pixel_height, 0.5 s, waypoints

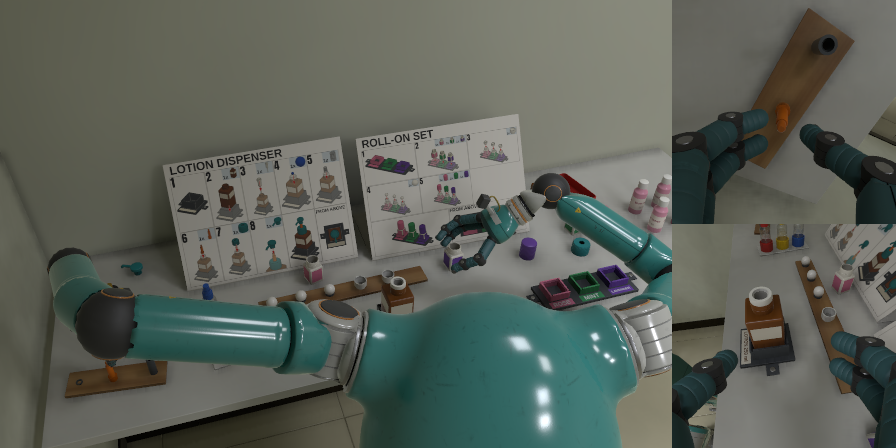R 213 888 999, -82 56 -12, -15 -1 99, 73, tips 0 -46 145, 12 45 147, -12 44 147. L -485 969 815, 0 100 3, 60 2 -80, 24, tips 0 21 146, 12 -20 147, -12 -20 147. Base. Camera 1058, -2 63 78, 100 3 0

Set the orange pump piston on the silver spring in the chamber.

R450251170500500500501t500500500i500500500m500500500 L111364050500500500499t500500500i500500500m500500500 B500500500
